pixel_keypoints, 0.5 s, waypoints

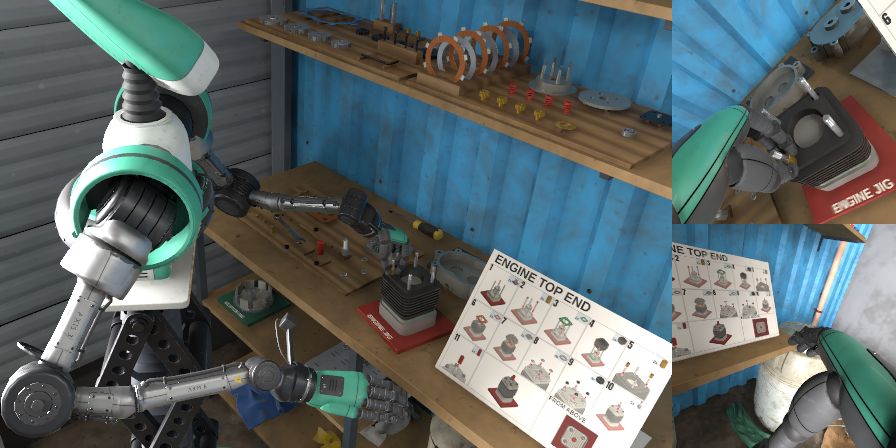R 58 318 1160, 43 53 73, 90 -16 -41, 96, tips 15 -21 118, 21 115 119, 4 116 120, -12 116 116, -28 111 97. L 132 106 1538, -1 84 54, -87 26 -43, 4, tips 16 -38 125, 24 -58 126, 6 -56 126, -9 -42 58, -23 -41 53. Base. Camera 1038, 5 -85 -52

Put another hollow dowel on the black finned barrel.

R503727500503764500560760501t500500500i500499500m500500499r500500500l500502499 L557503501546570498561563503t499510500i500492500m500491500r500502504l501502504 B500500499
